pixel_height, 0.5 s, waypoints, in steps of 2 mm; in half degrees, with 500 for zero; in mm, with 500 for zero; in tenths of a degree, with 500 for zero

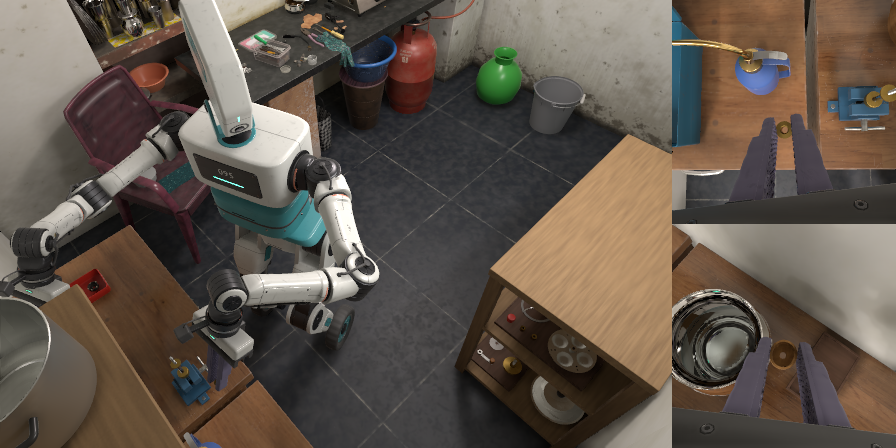R -722 977 451, -18 87 -45, -93 0 36, 27. L -303 962 347, -26 92 -30, -76 0 65, 16. Base. Camera 2040, -4 79 62, 100 5 0

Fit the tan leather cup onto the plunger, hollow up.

R126346533500469500498 L216379539500500500484 B500500500
